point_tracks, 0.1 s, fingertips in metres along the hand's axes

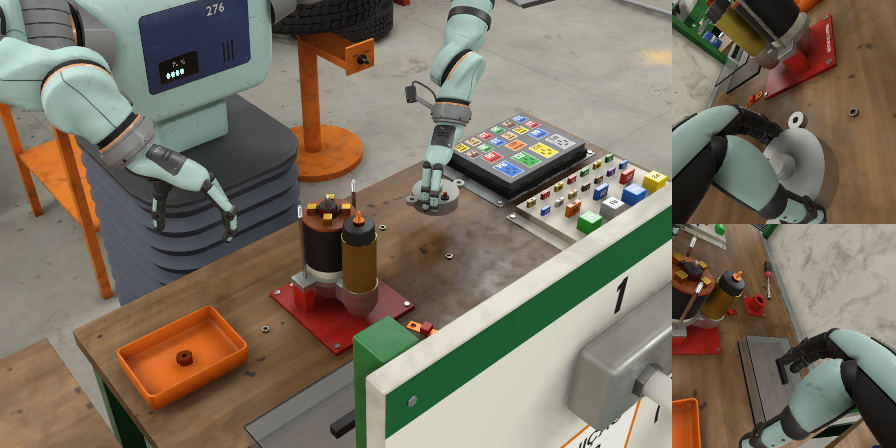R -168 2 911, 3 80 60, 98 9 -18, 74, tips 13 -4 105, 17 82 105, 3 83 105. L 163 -54 1283, 3 80 60, 28 -58 76, 70, tips 13 0 105, 18 -82 105, 3 -83 105. Base. Camera 795, -3 -80 -60
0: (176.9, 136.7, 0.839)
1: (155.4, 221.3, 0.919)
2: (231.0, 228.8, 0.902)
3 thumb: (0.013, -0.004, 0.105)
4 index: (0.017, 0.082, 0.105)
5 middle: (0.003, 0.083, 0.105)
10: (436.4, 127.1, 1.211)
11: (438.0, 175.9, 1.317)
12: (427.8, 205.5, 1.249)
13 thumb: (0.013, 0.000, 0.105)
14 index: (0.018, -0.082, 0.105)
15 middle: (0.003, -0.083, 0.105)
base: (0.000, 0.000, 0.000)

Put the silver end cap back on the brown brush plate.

0: (176.7, 136.9, 0.839)
1: (155.2, 221.4, 0.919)
2: (231.0, 229.0, 0.902)
3 thumb: (0.013, -0.005, 0.105)
4 index: (0.018, 0.083, 0.105)
10: (425.7, 110.8, 1.171)
11: (426.9, 164.8, 1.271)
12: (418.5, 189.9, 1.214)
13 thumb: (0.014, -0.029, 0.103)
14 index: (0.017, -0.062, 0.106)
15 middle: (0.003, -0.073, 0.105)
